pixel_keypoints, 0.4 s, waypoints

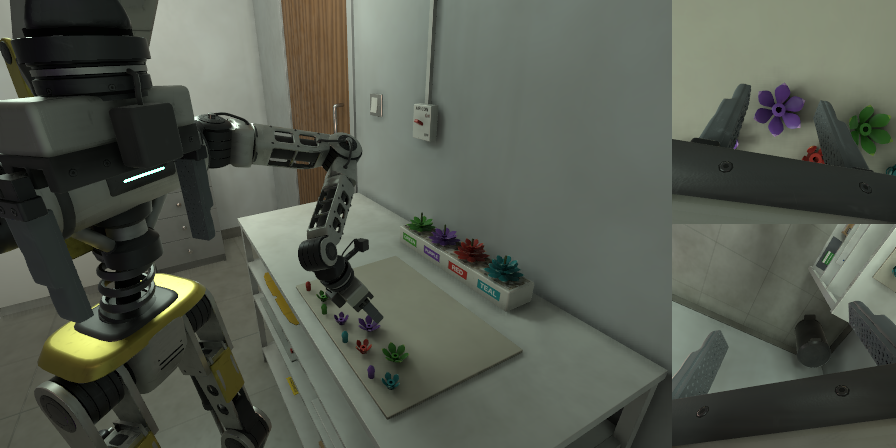R -146 26 282, 5 91 41, 38 -40 83, 110. L 74 190 818, 52 64 57, 46 35 -82, 59. Base. Camera 583, -5 -91 -41

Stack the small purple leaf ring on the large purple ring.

R264305501 L505604520541659519523631518 B500500500
